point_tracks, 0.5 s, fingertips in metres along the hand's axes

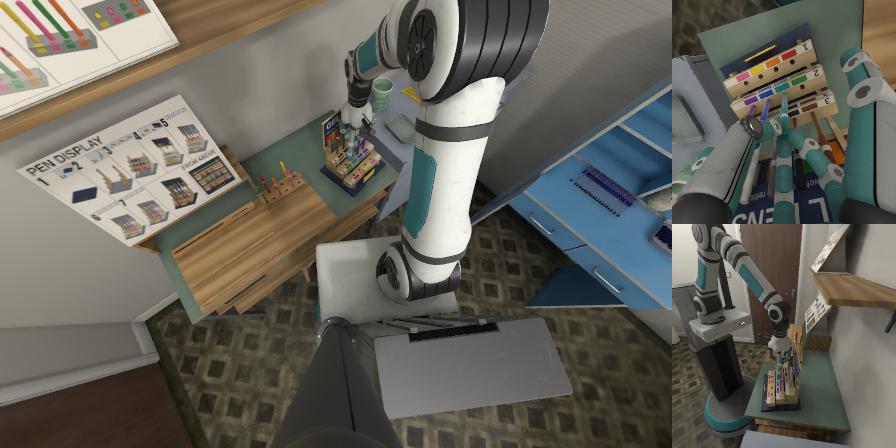R 65 -315 805, 0 34 94, -86 -47 17, 6, tips 0 -10 147, 89 -29 145, 7 9 147, -6 9 147, -89 -29 145. Base. Camera 1706, 0 -36 -93
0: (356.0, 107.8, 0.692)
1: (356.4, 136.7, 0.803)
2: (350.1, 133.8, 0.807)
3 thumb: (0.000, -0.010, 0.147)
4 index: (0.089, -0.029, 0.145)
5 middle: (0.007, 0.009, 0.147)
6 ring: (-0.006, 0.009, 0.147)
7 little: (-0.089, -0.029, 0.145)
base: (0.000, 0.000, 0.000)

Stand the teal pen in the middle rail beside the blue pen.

0: (356.0, 107.8, 0.692)
1: (357.6, 137.3, 0.802)
2: (349.0, 133.3, 0.808)
3 thumb: (0.000, -0.015, 0.147)
4 index: (0.094, -0.031, 0.142)
5 middle: (0.010, 0.013, 0.147)
6 ring: (-0.009, 0.013, 0.147)
7 little: (-0.095, -0.031, 0.142)
